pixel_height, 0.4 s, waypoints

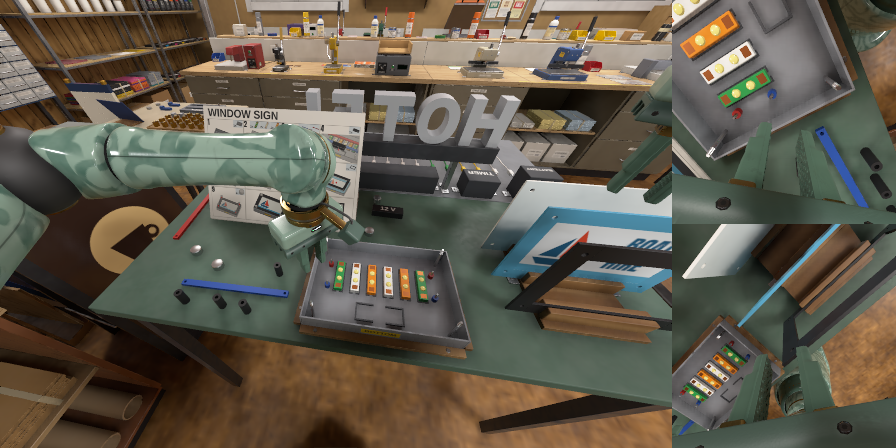R 379 162 235, -1 100 0, 77 1 -64, 25. L -44 346 258, 1 100 1, -78 2 -63, 25. Base. Head 0 44. Camera 448, 0 70 72, 100 0 0

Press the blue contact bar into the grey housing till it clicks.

R637186286500500500500 L254261100499446501500 B500500500
